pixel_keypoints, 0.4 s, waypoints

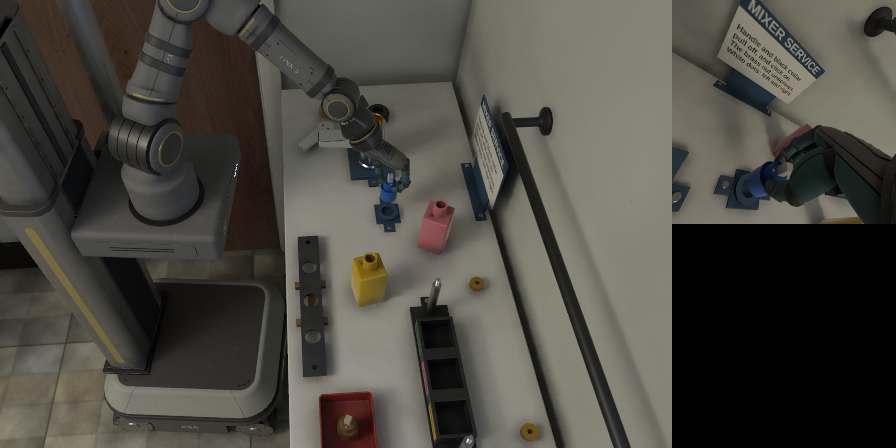R 110 -84 1203, 0 60 80, 91 33 -25, 18, tips 13 23 104, 18 54 105, 3 52 105. Base. Camera 1007, 0 -60 -80

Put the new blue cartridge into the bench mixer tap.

R551284478541353479552358482t502520493i499488495m500493498 B500500500
